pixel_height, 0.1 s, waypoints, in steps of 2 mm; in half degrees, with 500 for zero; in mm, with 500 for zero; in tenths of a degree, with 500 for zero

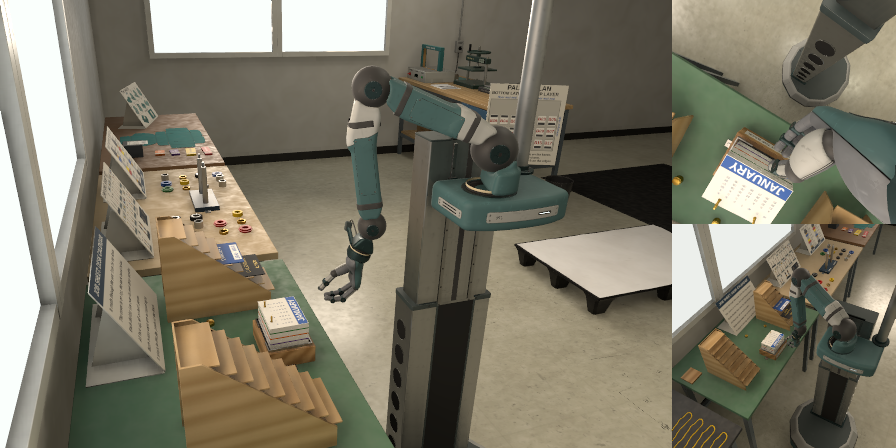R -10 768 1363, -84 53 -8, 52 85 11, 15, tips 15 32 124, 21 62 125, 4 62 125. Base. Camera 1750, 1 38 92, 100 -2 0

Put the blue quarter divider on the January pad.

R325290491500499500501t500501500i500501500m500501500 B489500500
